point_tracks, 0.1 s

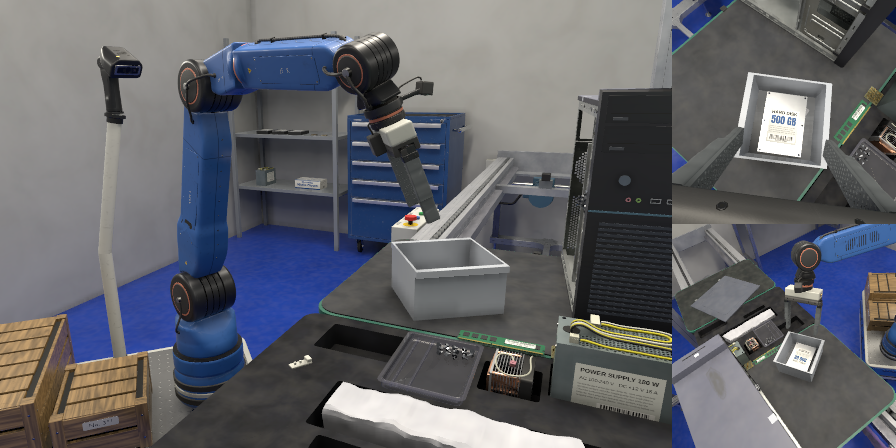R 157 -32 914, 39 87 30, 13 27 -95, 109. Camera 404, -1 -96 -27
0: (397.3, 145.9, 0.877)
1: (410.6, 197.6, 0.975)
2: (431.3, 214.5, 0.852)

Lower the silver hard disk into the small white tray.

done
